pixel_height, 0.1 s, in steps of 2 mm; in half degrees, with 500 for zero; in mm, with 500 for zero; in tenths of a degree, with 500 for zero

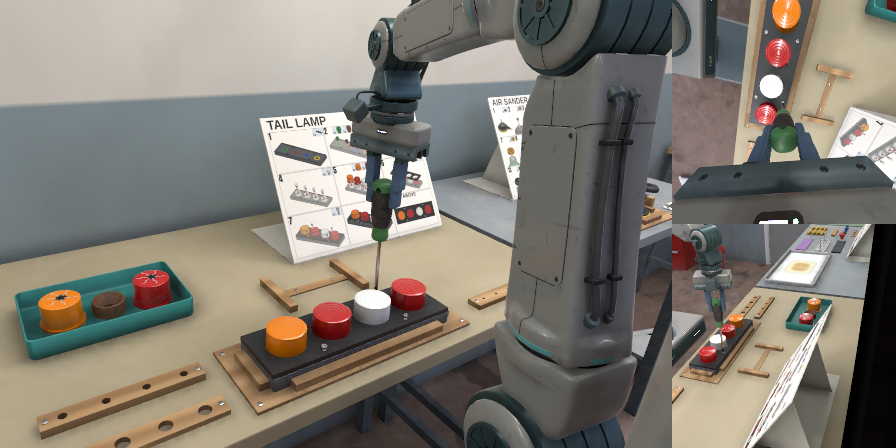R 91 274 754, 0 100 1, -80 -1 60, 31. Base. Camera 1351, 2 40 92, 100 -6 0

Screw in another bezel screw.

R382199535500479500490 B500500500
